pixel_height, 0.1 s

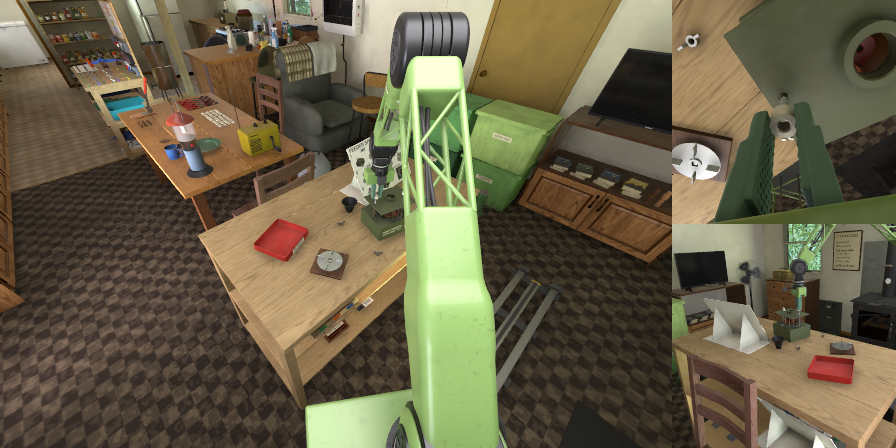R 168 702 913, 0 100 0, 97 0 22, 18. Base. Head -8 43. Camera 892, 0 68 73, 100 0 0

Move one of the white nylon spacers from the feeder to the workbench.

R373196194500499500493 E499500
